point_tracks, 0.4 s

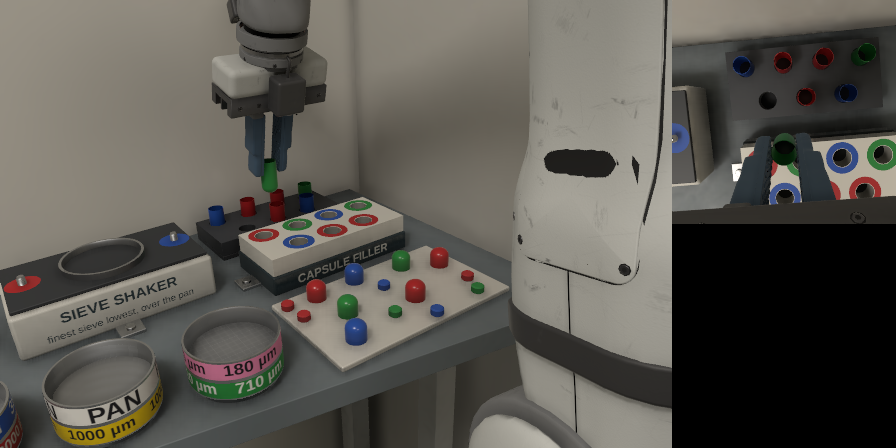R -78 -72 634, -10 80 59, 83 -26 50, 18. Camera 305, -5 -91 -41
0: (270.3, 57.2, 0.562)
1: (251.6, 163.6, 0.624)
2: (281.4, 156.6, 0.643)

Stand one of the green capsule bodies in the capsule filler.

0: (299.1, 85.1, 0.557)
1: (278.9, 189.6, 0.619)
2: (305.9, 182.3, 0.637)
